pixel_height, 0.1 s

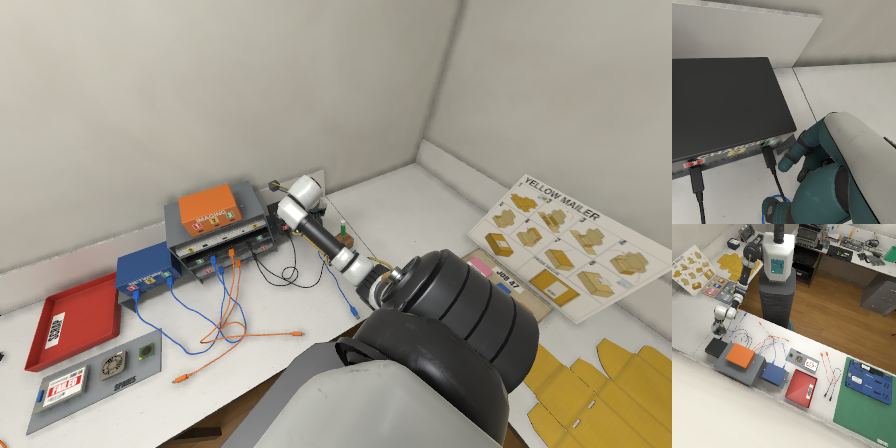R -104 589 538, -19 98 -11, 26 16 95, 15, tips 15 25 125, 15 68 125, 7 43 74, -10 40 66, -22 39 60. Base. Head -50 48. Camera 748, 0 75 67, 100 0 0

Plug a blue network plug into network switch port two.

R306220159500500500499t500500500i500500500m500500500r500500500l500500499 E501500
